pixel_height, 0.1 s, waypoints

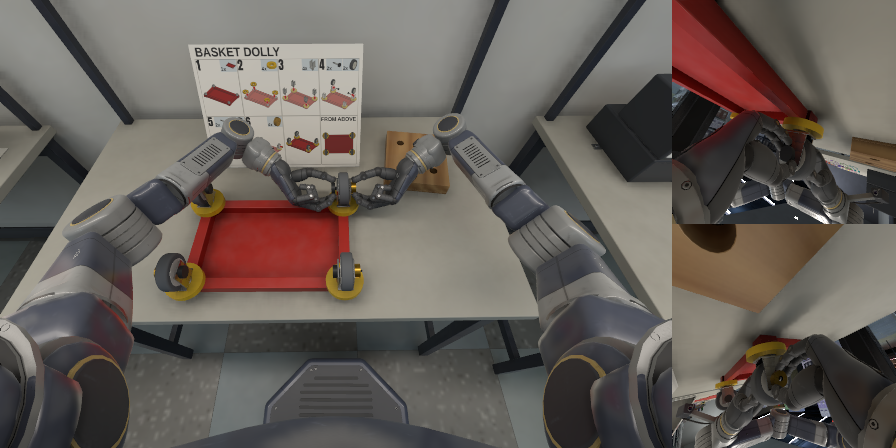R 50 513 430, -100 2 -4, 4 79 -61, 19, tips 15 27 124, 24 62 125, 6 61 125, -10 43 56, -22 42 51. L -13 512 429, 100 0 2, -1 -74 68, 23, tips 15 -28 124, 24 -66 125, 6 -65 125, -10 -41 60, -21 -39 55. Base. Head 0 57. Camera 598, 0 84 54, 100 0 0

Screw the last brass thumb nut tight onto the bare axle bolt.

R357187085501500500485t503518495i498489496m500491496r500500500l501498501 L329187085495501500498t500499500i500504500m500501500r500501505l500501505 B500500500 E501497
